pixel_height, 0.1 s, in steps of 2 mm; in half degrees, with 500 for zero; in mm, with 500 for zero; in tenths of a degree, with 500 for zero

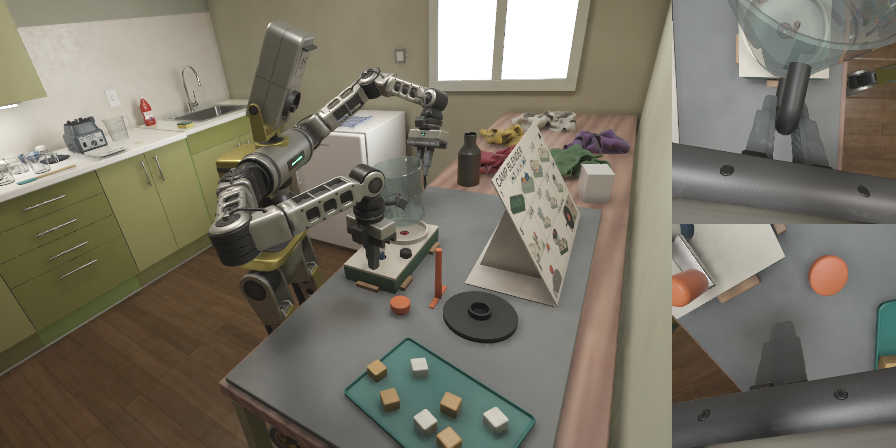R 29 514 750, 0 100 0, 66 0 -75, 0. L 209 435 1094, -25 91 -34, -70 7 71, 15. Base. Camera 1589, -5 47 88, 99 12 0

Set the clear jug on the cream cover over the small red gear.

R373262537 L418176569499482511485 B500500500
